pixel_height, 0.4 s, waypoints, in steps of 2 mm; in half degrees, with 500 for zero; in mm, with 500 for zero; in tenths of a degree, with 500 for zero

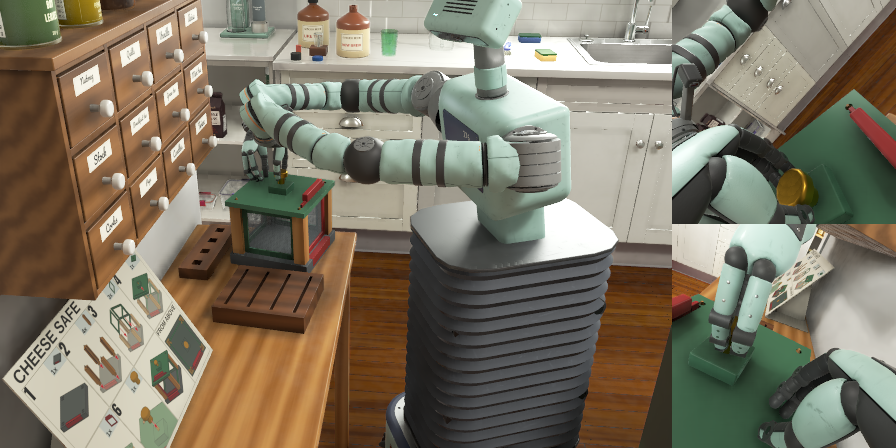R -185 661 1564, 29 94 -17, -48 -1 -87, 14, tips 12 26 105, 18 52 105, 3 53 105. L -135 629 1501, 0 100 1, -13 1 -99, 27, tips 13 -20 104, 18 -61 106, 3 -58 105. Base. Camera 1583, 0 45 89, 100 0 0

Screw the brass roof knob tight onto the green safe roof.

R261176458501500499501t500500499i500500500m500503502 L278172476498466500507t500503500i500497500m500496500 B500500500
